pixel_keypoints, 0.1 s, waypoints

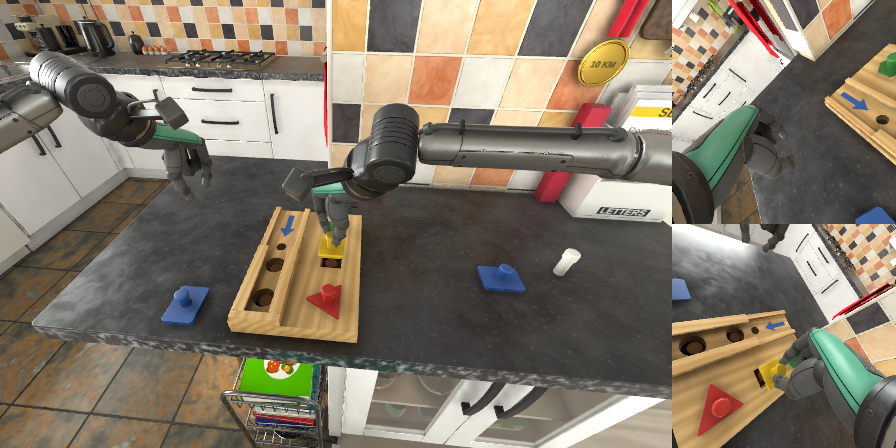R -7 16 477, 0 77 64, -51 -55 66, 6, tips 16 32 124, 15 62 125, 6 44 63, -10 42 56, -22 42 51. L -253 -67 514, -2 77 64, -25 62 -74, 17, tips 15 -24 124, 15 -69 125, 7 -43 74, -10 -41 66, -21 -39 59. Base. Camera 414, 1 -77 -64

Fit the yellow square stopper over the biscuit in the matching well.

R494428518498524521492514511t501512496i502489496m500500500r501499501l501499501 L338345500354453495369435503t500500500i500500500m500500499l500500500 B500500500
